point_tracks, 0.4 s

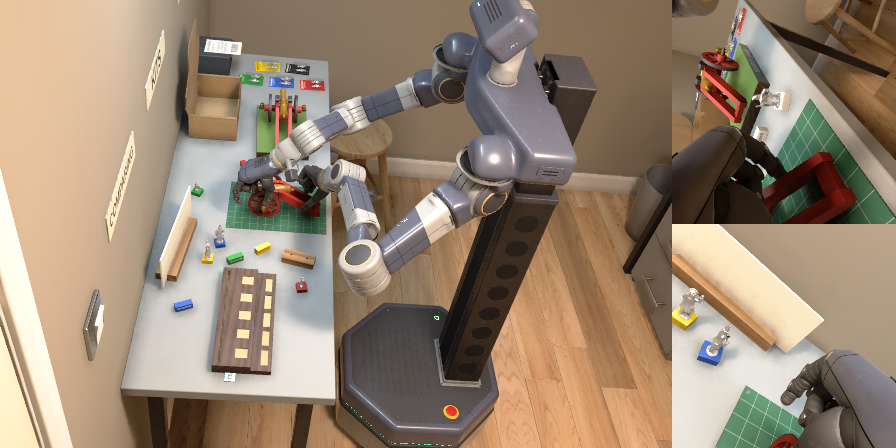R -214 -59 1838, -17 72 68, -99 -13 -11, 33, tips 14 14 124, 15 79 126, 7 44 75, -10 40 66, -21 39 59. L -83 -64 1919, -59 59 56, 1 69 -72, 26, tips 16 -18 124, 17 -73 125, 7 -45 63, -10 -43 56, -22 -42 51. Base. Camera 2138, 12 -72 -69
0: (254.9, 163.0, 1.757)
1: (261.0, 201.1, 1.841)
2: (240.1, 198.4, 1.835)
3: (0.014, 0.014, 0.124)
4: (0.015, 0.079, 0.126)
5: (0.007, 0.044, 0.075)
6: (-0.010, 0.040, 0.066)
7: (-0.021, 0.039, 0.059)
10: (330.1, 170.2, 1.852)
11: (303.3, 204.6, 1.902)
12: (303.7, 192.9, 1.935)
13: (0.016, -0.018, 0.124)
14: (0.017, -0.073, 0.125)
15: (0.007, -0.045, 0.063)
16: (-0.010, -0.043, 0.056)
17: (-0.022, -0.042, 0.051)
base: (0.000, 0.000, 0.000)

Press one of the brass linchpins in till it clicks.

0: (255.7, 154.9, 1.744)
1: (260.5, 193.4, 1.828)
2: (240.5, 190.6, 1.822)
3: (0.015, 0.016, 0.124)
4: (0.015, 0.079, 0.125)
7: (-0.022, 0.039, 0.059)
10: (329.5, 171.5, 1.855)
11: (303.1, 204.2, 1.910)
12: (303.3, 196.5, 1.933)
13: (0.024, -0.058, 0.110)
14: (0.021, -0.035, 0.109)
16: (-0.010, -0.043, 0.055)
17: (-0.021, -0.041, 0.052)
